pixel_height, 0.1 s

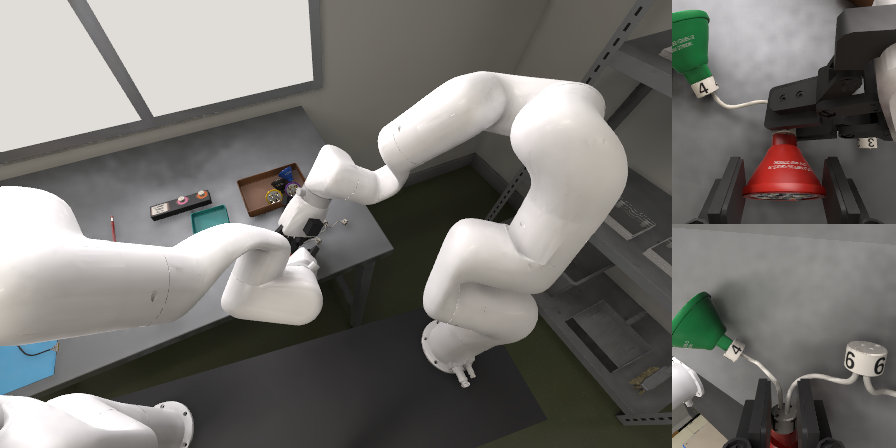R -121 655 395, -46 80 -39, 75 58 32, 16. L -103 643 338, -17 75 64, 73 -34 60, 48. Camera 696, 0 81 58, 100 0 0

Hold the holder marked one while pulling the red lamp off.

R288244040501501500484 L297267058500501500491
